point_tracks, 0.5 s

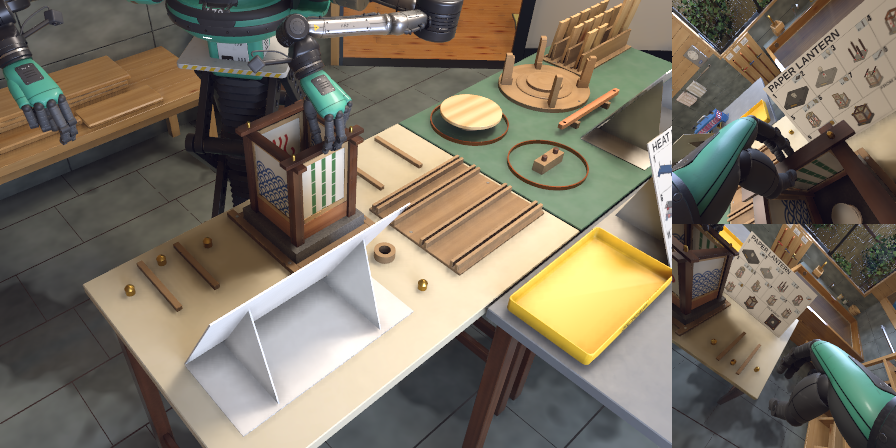R -521 -177 1168, 0 74 67, 71 47 -52, 36, tips 15 21 124, 24 72 125, 6 72 125, -10 40 66, -21 39 60. L -23 -160 1229, 1 75 66, -65 -49 57, 17, tips 14 -28 124, 24 -60 125, 6 -60 125, -10 -43 56, -22 -42 51. Base. Camera 980, 1 -74 -67
0: (39.0, 72.2, 1.087)
1: (52.1, 123.7, 1.182)
2: (66.4, 135.5, 1.153)
3: (0.015, 0.021, 0.124)
4: (0.024, 0.072, 0.125)
5: (0.006, 0.072, 0.125)
6: (-0.010, 0.040, 0.066)
7: (-0.021, 0.039, 0.060)
10: (321.8, 88.5, 1.150)
11: (317.5, 138.5, 1.240)
12: (329.5, 146.3, 1.219)
13: (0.014, -0.028, 0.124)
14: (0.024, -0.060, 0.125)
15: (0.006, -0.060, 0.125)
16: (-0.010, -0.043, 0.056)
17: (-0.022, -0.042, 0.051)
base: (0.000, 0.000, 0.000)

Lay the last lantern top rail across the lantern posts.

0: (56.2, 93.0, 1.109)
1: (68.1, 141.8, 1.205)
2: (81.8, 154.0, 1.175)
3: (0.015, 0.021, 0.125)
5: (0.006, 0.073, 0.125)
7: (-0.021, 0.040, 0.059)
10: (321.8, 88.7, 1.150)
11: (317.4, 138.7, 1.240)
12: (329.5, 146.6, 1.219)
13: (0.014, -0.027, 0.124)
14: (0.024, -0.061, 0.125)
15: (0.006, -0.061, 0.125)
16: (-0.011, -0.042, 0.056)
